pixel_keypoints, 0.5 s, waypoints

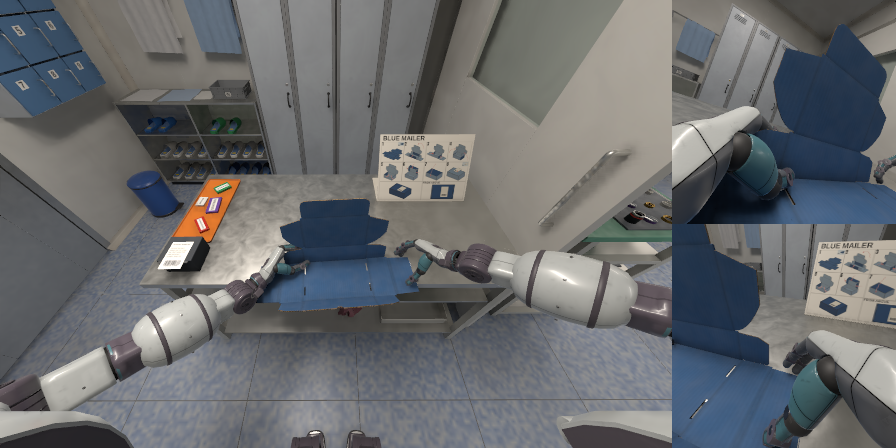R 249 152 813, -50 61 61, -11 -74 66, 100, tips 21 -2 154, 30 118 155, 5 117 155. L -115 131 841, 87 7 50, 9 95 -31, 11, tips 24 -44 151, 30 -75 154, 6 -76 154. Base. Head 0 48. Camera 1532, 0 -67 -74

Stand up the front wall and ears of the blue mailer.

R578520519560570515550529514t500501500i500500500m501501499 L438555511470573499468535522t495542501i500474501m500475501 B500500500 E500500
